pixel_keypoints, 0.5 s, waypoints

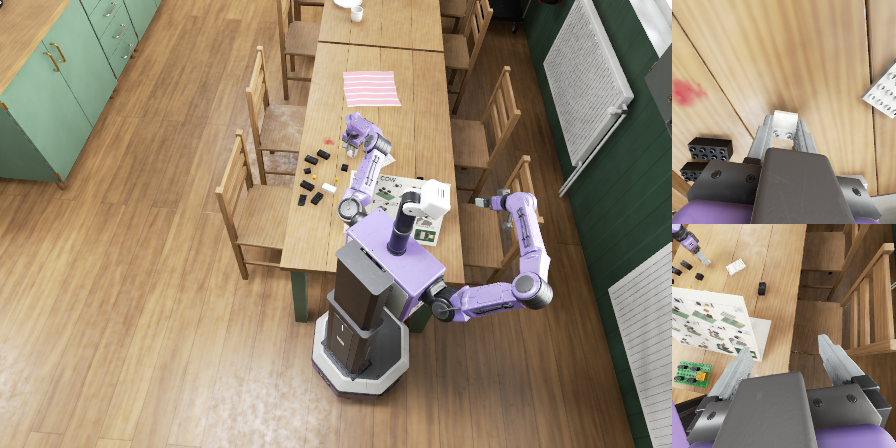R 600 -92 1690, -17 -11 98, 98 -15 15, 94. L 77 -363 2205, -4 54 84, 80 52 -30, 30. Base. Camera 2431, 4 -55 -84

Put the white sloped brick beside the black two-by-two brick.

R669466500639466500666460500 L497375472498402475494399471 B500500500
